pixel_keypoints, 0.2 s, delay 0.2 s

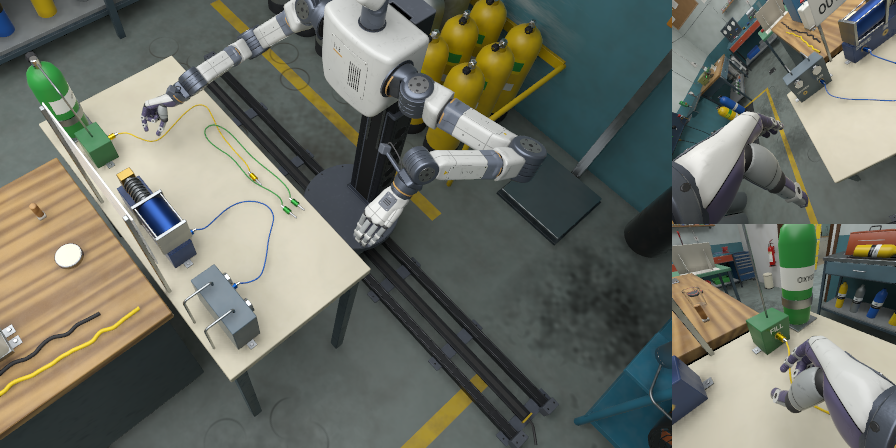R -610 -314 1786, -28 88 38, -94 -34 10, 16, tips 15 25 125, 15 68 125, 6 44 75, -10 40 66, -21 39 59. L 101 -1 1422, -6 46 88, 75 -56 35, 96, tips 15 12 123, 21 -106 124, 4 -106 125, -13 -107 122, -28 -104 102. Base. Camera 1567, 6 -46 -88

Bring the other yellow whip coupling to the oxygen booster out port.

R344315499350370499342369497t500500500i500500500m500499499r500500500l501500500 L543464500552480500521516500 B500500500
